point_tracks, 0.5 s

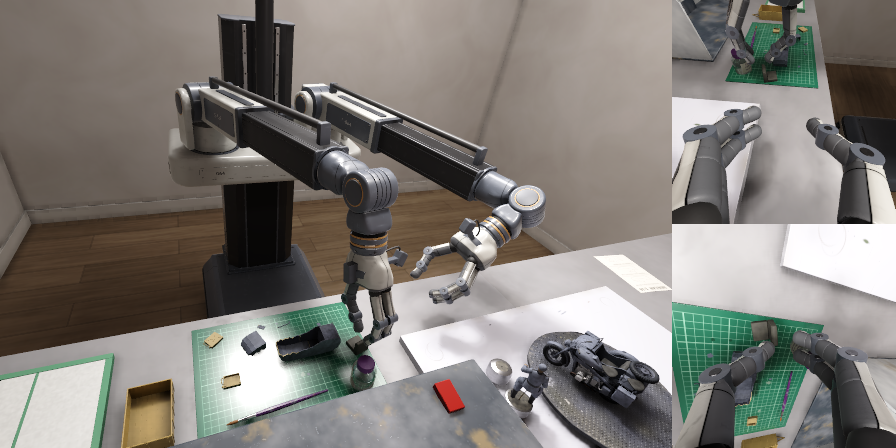R 52 181 630, 0 96 30, 61 24 -76, 20, tips 0 -19 145, 12 18 146, -12 18 146. L 181 116 718, -79 61 1, -39 -51 77, 50, tips 0 34 146, 12 -33 147, -12 -33 147. Camera 545, 10 -84 -53
0: (366.9, 264.0, 0.595)
1: (357.5, 323.1, 0.645)
2: (372.9, 333.6, 0.615)
3: (0.000, -0.019, 0.145)
4: (0.012, 0.018, 0.146)
5: (-0.012, 0.018, 0.146)
10: (475.6, 244.6, 0.718)
11: (417.1, 271.1, 0.745)
12: (437.7, 293.7, 0.692)
13: (0.000, 0.034, 0.146)
14: (0.012, -0.033, 0.147)
15: (-0.012, -0.033, 0.147)

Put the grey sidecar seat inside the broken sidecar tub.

0: (365.5, 270.2, 0.606)
1: (355.9, 327.3, 0.658)
2: (370.6, 338.2, 0.627)
3: (0.000, -0.020, 0.146)
10: (475.6, 244.6, 0.718)
11: (417.1, 271.0, 0.745)
12: (437.8, 293.7, 0.692)
